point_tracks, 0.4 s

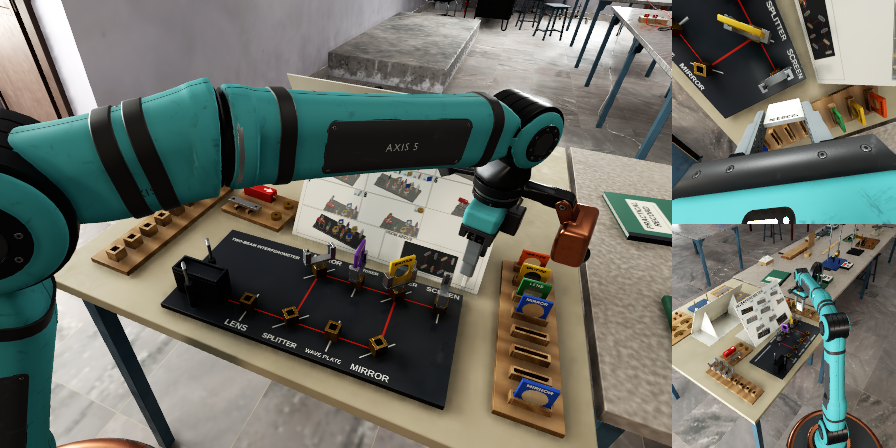R 225 56 642, -3 79 61, 57 -49 66, 49. Base. Camera 580, 3 -79 -61
0: (493.5, 195.8, 0.568)
1: (465.7, 269.2, 0.619)
2: (480.2, 246.2, 0.664)
base: (0.000, 0.000, 0.000)

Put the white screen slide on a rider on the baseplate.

0: (469.1, 201.0, 0.587)
1: (449.3, 271.7, 0.638)
2: (454.5, 249.4, 0.682)
